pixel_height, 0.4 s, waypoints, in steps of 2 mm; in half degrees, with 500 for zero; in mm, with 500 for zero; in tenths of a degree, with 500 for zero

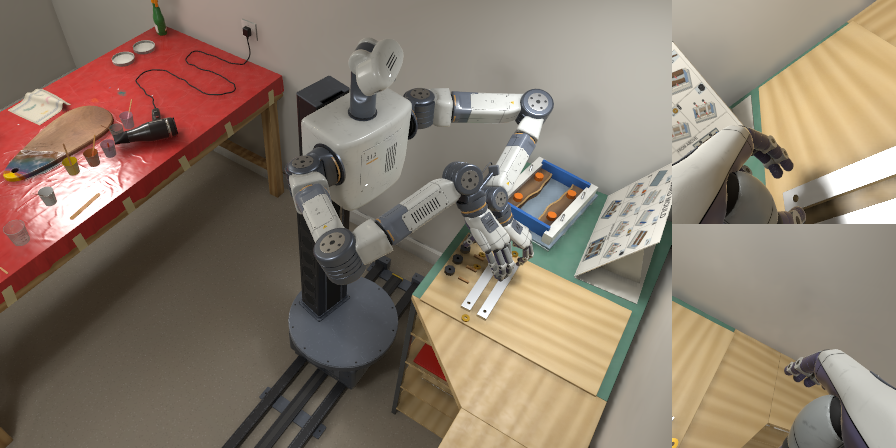R 368 1074 869, 0 100 0, 68 0 -73, 96, tips 15 -12 123, 21 106 124, 4 106 125, -13 107 122, -28 104 102. L 538 1361 1099, 1 100 1, -90 0 43, 38, tips 15 -20 124, 23 -74 126, 6 -74 125, -10 -40 66, -21 -39 59. Base. Camera 2296, 1 74 67, 100 -1 0

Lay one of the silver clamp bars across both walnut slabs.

R486256611500500500500 L502279453499520500499t500500500i500500500m500500500r500500500l501500500 B500500500
